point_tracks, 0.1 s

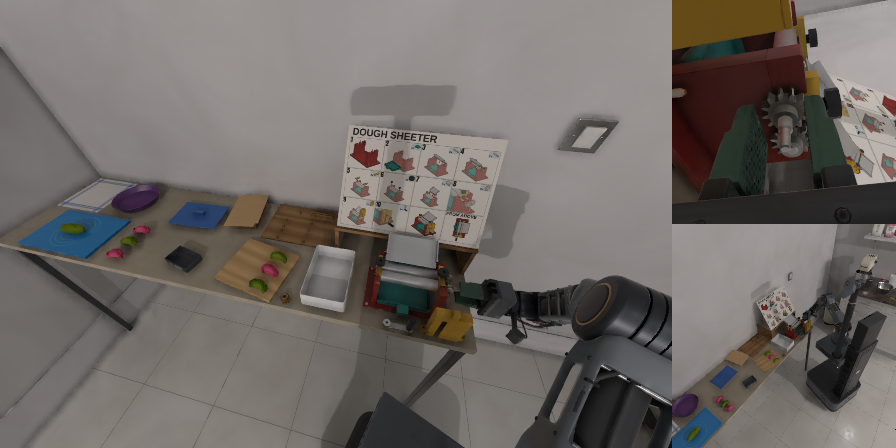R 329 181 639, -97 -15 17, -1 -71 -70, 29. Base. Head 33 44. Camera 669, 0 -72 -69
0: (511.8, 301.9, 0.618)
1: (458.1, 297.0, 0.656)
2: (464.7, 287.3, 0.622)
base: (0.000, 0.000, 0.000)
head: (0.580, 0.766)

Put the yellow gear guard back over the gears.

0: (533.9, 300.0, 0.581)
1: (475.1, 298.7, 0.629)
2: (479.7, 288.3, 0.597)
